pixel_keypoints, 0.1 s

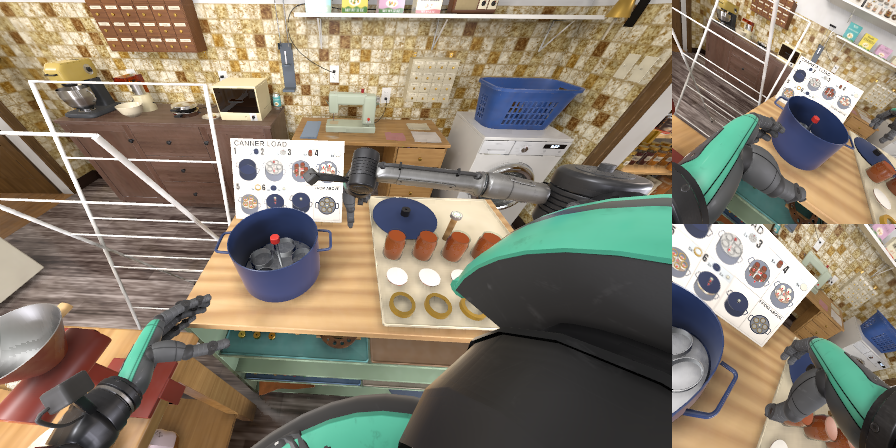R 39 -33 620, 0 71 71, 2 -71 71, 72, tips 15 3 124, 24 90 125, 6 90 125, -10 40 66, -21 39 59. L -235 184 424, 68 -4 74, 63 54 -56, 90, tips 15 6 124, 21 -99 126, 4 -100 125, -12 -100 122, -28 -100 105. Base. Head -32 42. Camera 599, 1 -73 -68

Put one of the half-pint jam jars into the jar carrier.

R546426514539499506538464515t500500500i500500500m500500500l500500500 L290685500t500500500i500500500m500500500r500500500l500500500 B500500500
